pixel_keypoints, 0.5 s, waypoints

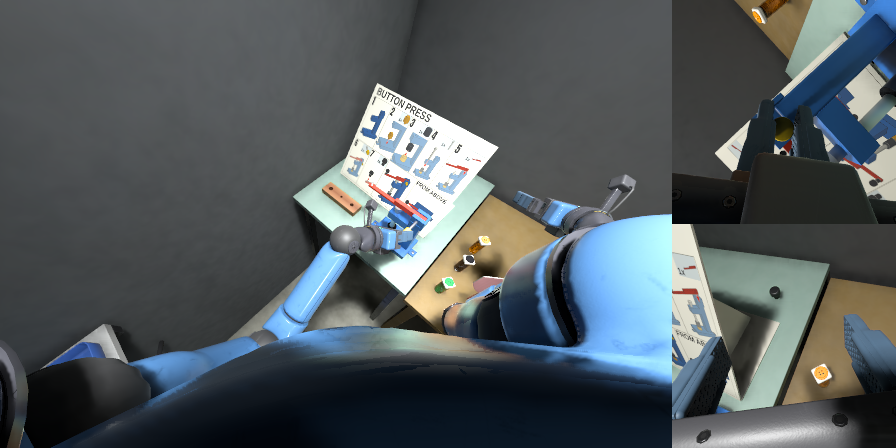R 516 -53 576, 17 -38 91, 96 27 -7, 94. L 206 32 681, 83 -4 56, -56 -16 81, 18. Base. Camera 800, 0 -51 -86

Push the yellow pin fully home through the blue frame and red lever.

R740494498679458498725477499 L549506526574501512579502534 B500500500
